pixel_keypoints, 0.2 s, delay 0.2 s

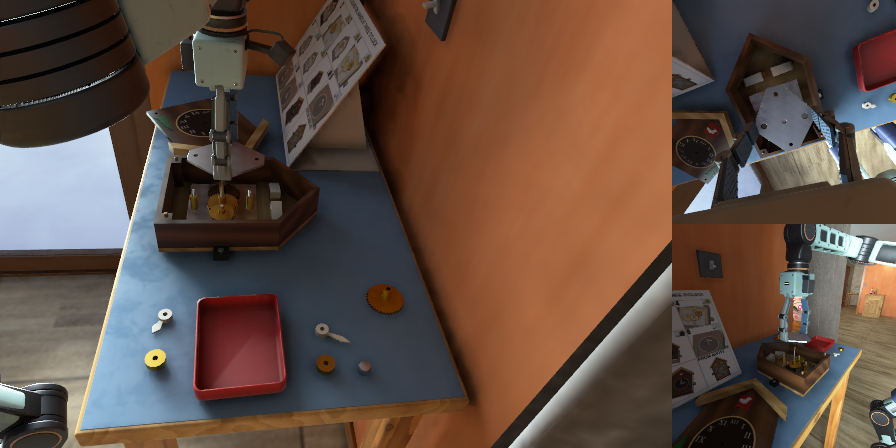R -168 -114 701, -13 74 66, 7 67 -74, 92. Camera 540, 13 -74 -66

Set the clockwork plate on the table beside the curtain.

R431304438438391444418449447
